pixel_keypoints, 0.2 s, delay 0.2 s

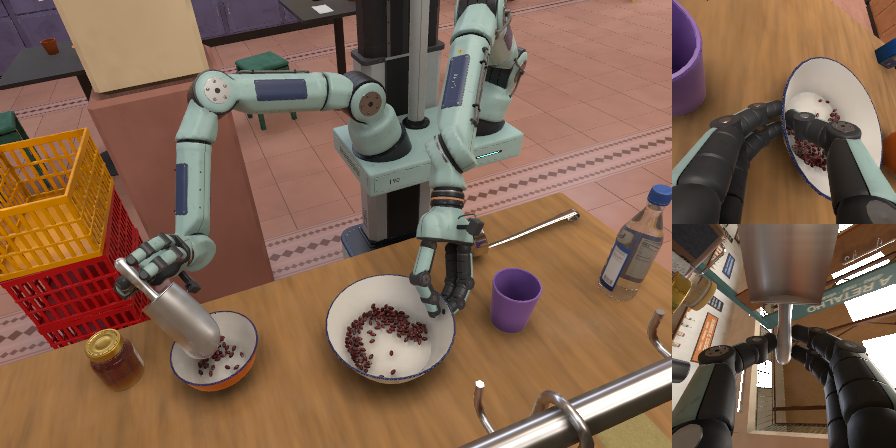R -331 81 719, -2 9 -100, 73 -68 -7, 14, tips 0 -19 176, 15 16 177, -15 19 178. L 185 146 784, -10 99 -8, -85 -12 -52, 0, tips 0 11 176, 15 -8 177, -15 -9 177. Camera 683, -9 -77 -64

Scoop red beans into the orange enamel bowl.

R316535446290576442299563444t500527487i500475487m500475489 L606521500596620498606620502t500472483i500521489m500521490
